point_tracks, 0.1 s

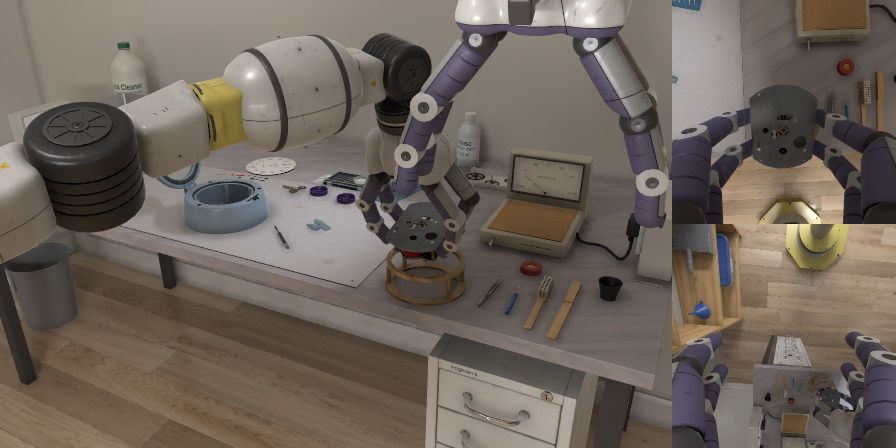R 191 -46 645, 4 90 43, -91 -15 38, 202, tips 29 -117 235, 29 116 235, -29 116 235, -29 -116 235. L 158 11 1182, 20 74 64, 84 20 -51, 92, tips 29 59 234, 29 -58 234, -29 -57 234, -29 56 234. Camera 642, -4 -90 -43
0: (535.3, 57.4, 0.593)
1: (643.9, 191.4, 0.602)
2: (418.2, 165.5, 0.687)
3: (0.029, -0.117, 0.235)
4: (0.029, 0.116, 0.235)
5: (-0.029, 0.116, 0.235)
6: (-0.029, -0.116, 0.235)
10: (411.8, 177.8, 1.105)
11: (448.1, 235.3, 1.153)
12: (393.3, 222.7, 1.210)
13: (0.029, 0.059, 0.234)
14: (0.029, -0.058, 0.234)
15: (-0.029, -0.057, 0.234)
16: (-0.029, 0.056, 0.234)

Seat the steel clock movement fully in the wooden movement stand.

0: (535.1, 57.1, 0.592)
1: (643.8, 191.3, 0.602)
2: (417.9, 165.2, 0.686)
10: (415.0, 179.5, 1.104)
11: (447.5, 235.6, 1.157)
12: (399.5, 224.4, 1.206)
13: (0.029, 0.056, 0.234)
14: (0.029, -0.053, 0.234)
15: (-0.029, -0.053, 0.233)
16: (-0.029, 0.053, 0.234)
